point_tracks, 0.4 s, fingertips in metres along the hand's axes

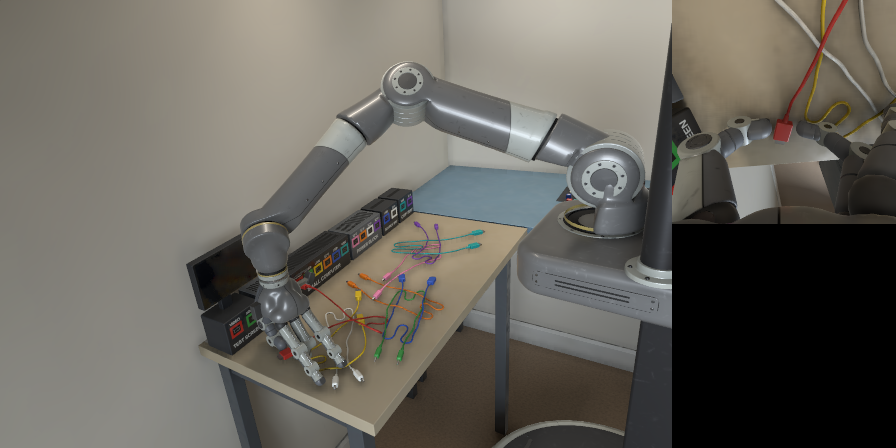R -97 274 1042, 14 91 38, 70 18 -69, 30, tips 0 -27 157, 30 125 156, 0 26 160, -30 125 157. Base. Camera 653, -13 -91 -40
0: (279.0, 303.7, 0.996)
1: (282.1, 347.3, 1.059)
2: (297.1, 355.7, 1.025)
3 thumb: (0.000, -0.027, 0.157)
4 index: (0.030, 0.125, 0.156)
5 middle: (0.000, 0.026, 0.160)
6 ring: (-0.030, 0.125, 0.157)
base: (0.000, 0.000, 0.000)

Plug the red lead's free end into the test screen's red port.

0: (279.3, 304.2, 0.996)
1: (283.6, 348.5, 1.056)
2: (295.8, 355.4, 1.028)
3 thumb: (0.000, -0.023, 0.158)
5 middle: (0.000, 0.020, 0.160)
